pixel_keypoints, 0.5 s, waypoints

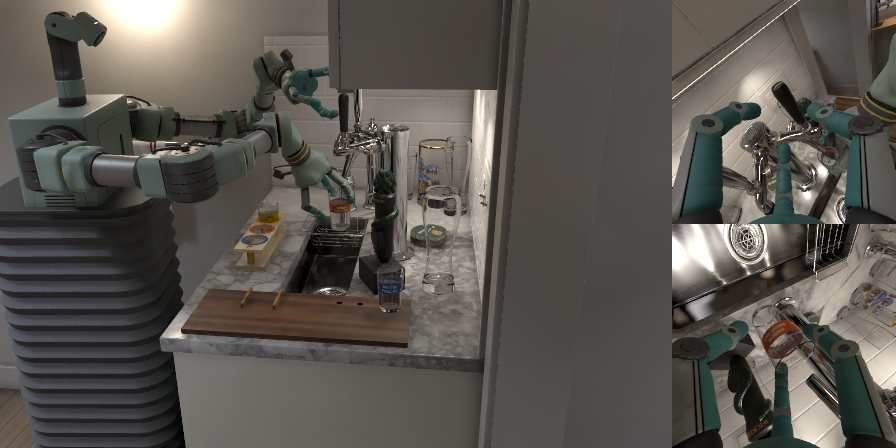R -2 -61 1525, 52 59 62, 62 -76 22, 67, tips 0 -53 147, 32 15 153, -33 14 153. L -17 -290 1501, 65 45 -61, -75 26 -61, 61, tips 0 38 147, 33 -19 147, -33 -19 146. Base. Camera 678, -2 -93 -37

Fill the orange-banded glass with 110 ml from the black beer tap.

R471412500489478501507444499t500500500i486498498m513497498 L466295490487323492509316488t500495500i496502500m504502500 B500500500
